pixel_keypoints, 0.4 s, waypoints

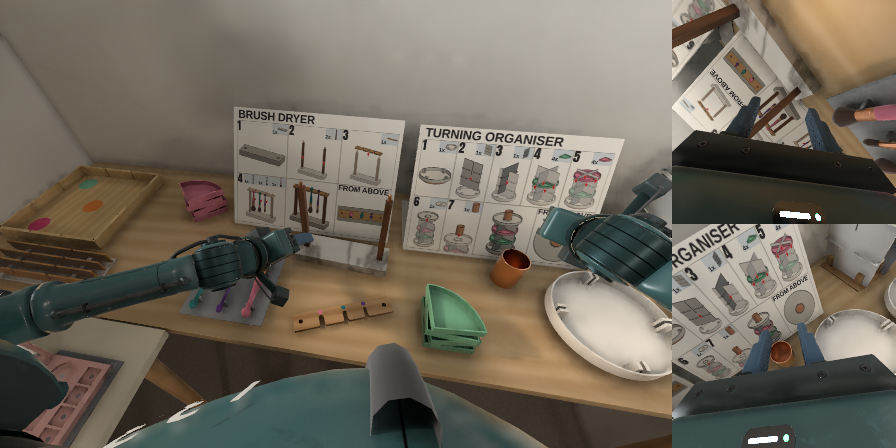R 405 9 500, 45 -9 89, 83 41 -38, 37. L -89 45 615, 40 -8 91, -81 43 39, 64. Base. Head 10 46. Camera 576, 0 -70 -72

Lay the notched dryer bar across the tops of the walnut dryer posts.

R755520500 L417539486448562470471518487 B500500500 E499499
